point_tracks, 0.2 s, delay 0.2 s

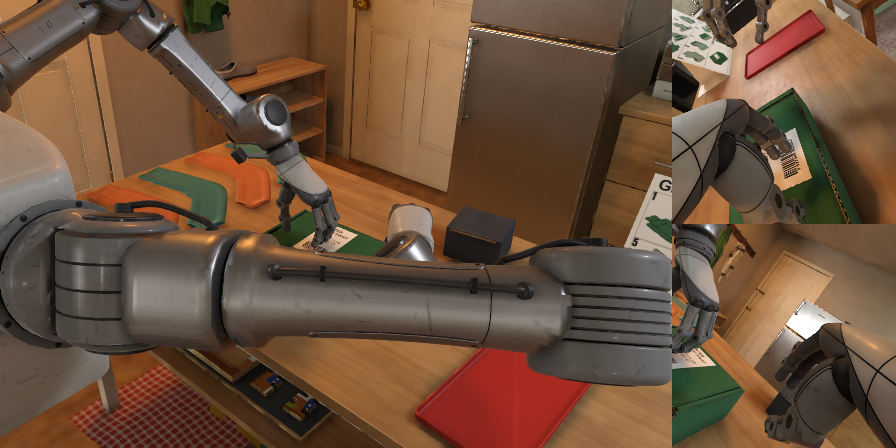R 110 40 1000, 8 40 91, 16 -91 39, 40, tips 14 23 134, 25 79 135, 6 79 135, -11 80 131. L -67 17 1164, -10 83 54, -86 -34 37, 56, tips 13 -15 134, 25 -87 136, 6 -88 136, -11 -87 131. Base. Camera 700, 3 -86 -50
0: (401.7, 217.4, 0.891)
1: (397.7, 263.1, 0.989)
2: (402.0, 230.5, 1.012)
3: (0.014, 0.023, 0.134)
4: (0.025, 0.079, 0.135)
5: (0.006, 0.079, 0.135)
6: (-0.011, 0.080, 0.131)
10: (305.2, 178.0, 1.099)
11: (284.6, 224.8, 1.178)
12: (317.3, 238.3, 1.150)
13: (0.013, -0.015, 0.134)
14: (0.025, -0.087, 0.136)
15: (0.006, -0.088, 0.136)
16: (-0.011, -0.087, 0.131)
base: (0.000, 0.000, 0.000)

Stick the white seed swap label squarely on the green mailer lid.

0: (402.0, 217.6, 0.892)
1: (397.9, 263.2, 0.990)
2: (402.2, 230.8, 1.013)
10: (304.3, 184.4, 1.103)
11: (283.8, 230.8, 1.182)
12: (316.1, 244.3, 1.154)
13: (0.013, -0.014, 0.134)
15: (0.006, -0.087, 0.136)
16: (-0.011, -0.087, 0.132)
